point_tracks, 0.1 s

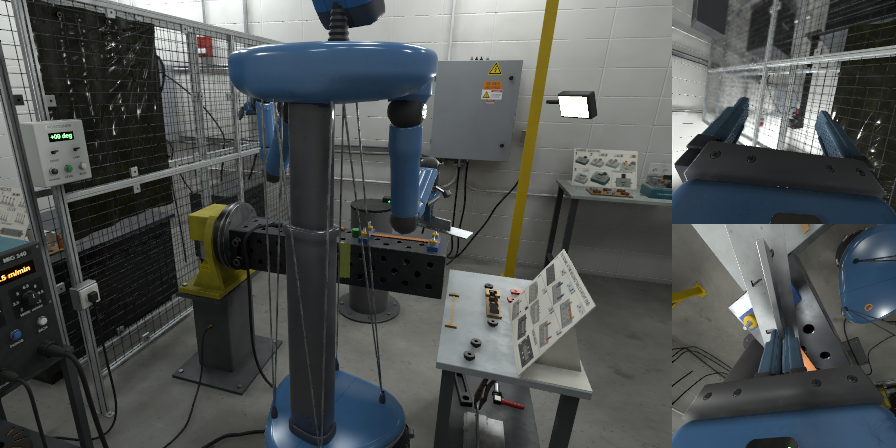R 385 -27 1683, 8 89 45, -66 39 -64, 6. L -400 -508 1905, -42 14 89, -89 14 -44, 94. Base. Camera 791, 1 -95 -31
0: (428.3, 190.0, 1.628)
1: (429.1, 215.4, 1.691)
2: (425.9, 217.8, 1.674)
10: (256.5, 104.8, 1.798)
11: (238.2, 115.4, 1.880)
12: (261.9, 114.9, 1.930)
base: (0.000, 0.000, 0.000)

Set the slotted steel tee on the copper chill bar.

0: (416.8, 187.2, 1.667)
1: (416.3, 212.6, 1.728)
2: (414.6, 214.4, 1.713)
10: (256.2, 104.9, 1.797)
11: (237.8, 115.4, 1.879)
12: (261.5, 114.9, 1.929)
